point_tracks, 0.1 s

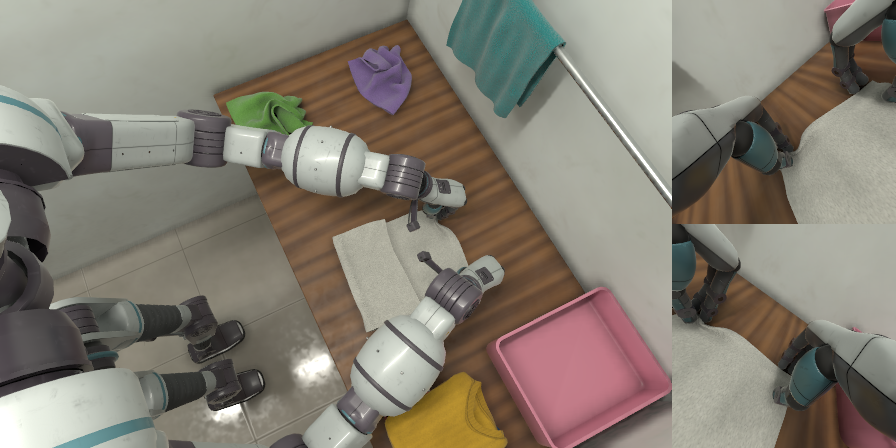R 320 139 1143, 2 32 95, 89 -44 13, 34, tips 21 30 153, 30 84 155, 6 85 155. L 255 -29 1201, 0 33 95, -97 21 -7, 0, tips 22 -45 154, 31 -65 156, 4 -63 154. Base. Camera 1148, 0 -33 -94
0: (482.5, 269.5, 1.029)
1: (459.1, 286.1, 1.139)
2: (478.2, 275.7, 1.147)
3: (0.021, 0.030, 0.153)
4: (0.030, 0.084, 0.155)
5: (0.006, 0.085, 0.155)
10: (447.2, 193.0, 1.088)
11: (432.7, 212.2, 1.201)
12: (440.3, 210.5, 1.202)
13: (0.022, -0.045, 0.154)
14: (0.031, -0.065, 0.156)
15: (0.004, -0.063, 0.154)
base: (0.000, 0.000, 0.000)

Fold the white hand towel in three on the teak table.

0: (480.9, 270.5, 1.033)
1: (459.4, 286.0, 1.144)
2: (475.4, 277.3, 1.149)
3: (0.021, 0.034, 0.153)
4: (0.030, 0.077, 0.154)
5: (0.006, 0.080, 0.155)
10: (446.6, 193.9, 1.093)
11: (432.1, 212.9, 1.205)
12: (439.7, 211.3, 1.207)
13: (0.025, -0.081, 0.139)
14: (0.028, -0.039, 0.144)
15: (0.006, -0.052, 0.149)
